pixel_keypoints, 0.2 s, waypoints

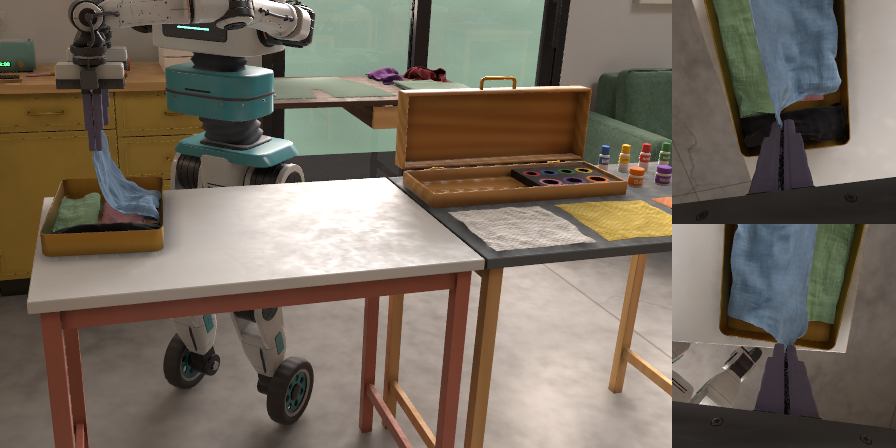R -547 -245 1812, -2 94 35, -98 5 -21, 2. L -497 -165 1598, -3 94 34, 98 -4 21, 2. Base. Camera 618, 3 -94 -35

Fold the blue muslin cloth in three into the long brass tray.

R261262498269339498263339499 L255290498266376499252376498 B500500500
